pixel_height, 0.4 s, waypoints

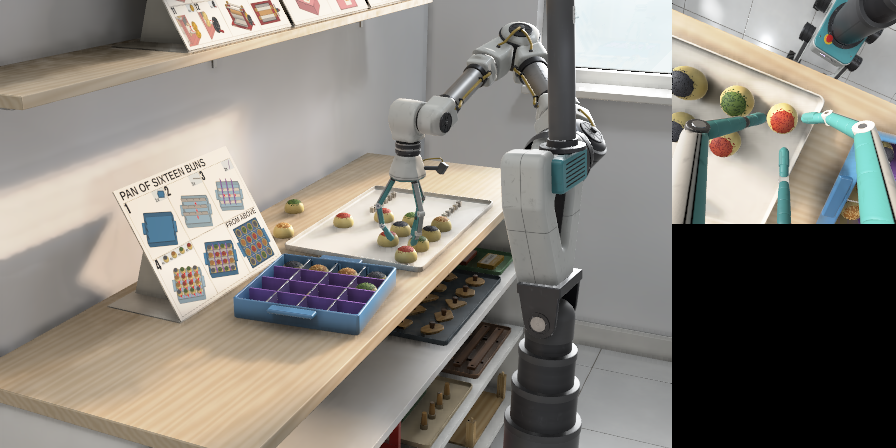R 164 755 2095, 0 100 0, -57 0 -82, 56, tips 0 -35 199, 29 17 200, -30 17 200. Base. Camera 821, 0 33 95, 100 0 0

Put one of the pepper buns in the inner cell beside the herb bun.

R405246039500500500501t500501500i499500500m501499500 B500500500
